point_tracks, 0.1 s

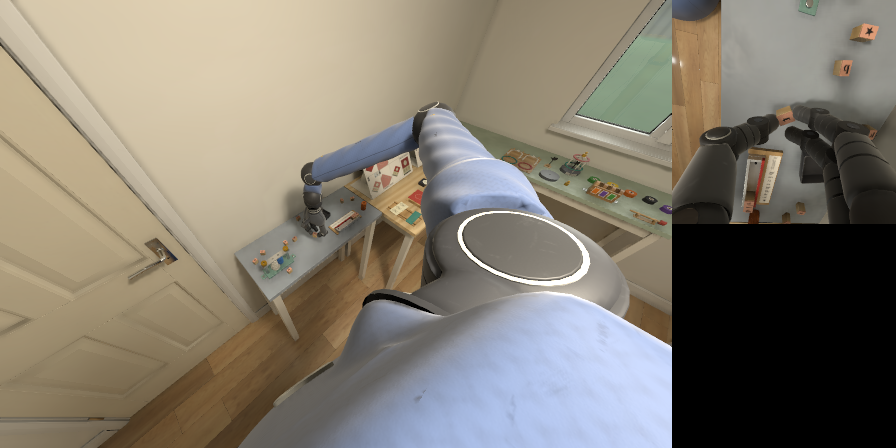R -98 41 1111, -2 58 81, -78 -52 35, 11, tips 0 -18 176, 15 20 178, -15 12 176. Base. Head -43 49. Camera 935, 0 -65 -76
0: (313.7, 216.6, 1.013)
1: (317.5, 232.9, 1.106)
2: (312.8, 229.6, 1.116)
3: (0.000, -0.018, 0.176)
4: (0.015, 0.020, 0.178)
5: (-0.015, 0.012, 0.176)
base: (0.000, 0.000, 0.000)
head: (-0.754, 0.852)

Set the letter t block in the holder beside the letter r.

0: (316.6, 213.4, 1.010)
1: (318.9, 229.3, 1.104)
2: (315.5, 227.6, 1.110)
3: (0.000, -0.014, 0.175)
4: (0.015, 0.015, 0.177)
head: (-0.753, 0.851)
